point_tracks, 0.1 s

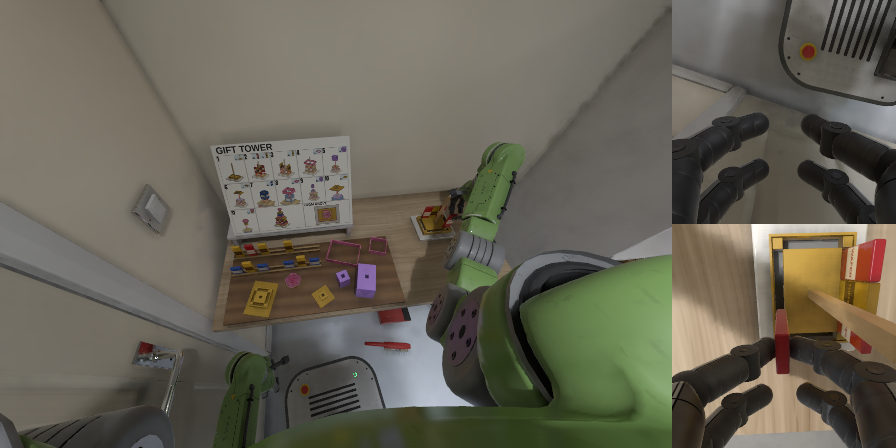R 441 -33 807, -2 57 82, -12 -82 56, 4, tips 18 -11 147, 18 10 147, -18 16 147, -18 -16 146. L -225 516 760, 0 60 80, 43 73 -54, 21, tips 18 18 146, 18 -18 147, -18 -18 147, -18 18 147. Base. Head -14 53. Camera 1596, 0 -60 -80
0: (475.3, 191.0, 0.708)
1: (458.9, 216.5, 0.800)
2: (456.0, 211.1, 0.814)
3: (0.018, -0.011, 0.147)
4: (0.018, 0.010, 0.147)
5: (-0.018, 0.016, 0.147)
6: (-0.018, -0.016, 0.146)
10: (259.3, 373.1, 0.663)
11: (270.4, 381.8, 0.749)
12: (267.2, 368.8, 0.771)
13: (0.018, 0.018, 0.146)
14: (0.018, -0.018, 0.147)
15: (-0.018, -0.018, 0.147)
16: (-0.018, 0.018, 0.147)
base: (0.000, 0.000, 0.000)
head: (-0.242, 0.930)

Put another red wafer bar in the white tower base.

0: (474.8, 191.4, 0.711)
1: (458.3, 216.4, 0.804)
2: (455.9, 212.0, 0.815)
3: (0.018, -0.004, 0.145)
4: (0.018, -0.001, 0.143)
5: (-0.018, 0.017, 0.147)
6: (-0.018, -0.017, 0.146)
10: (259.2, 373.1, 0.664)
11: (270.4, 381.8, 0.749)
12: (267.1, 368.7, 0.771)
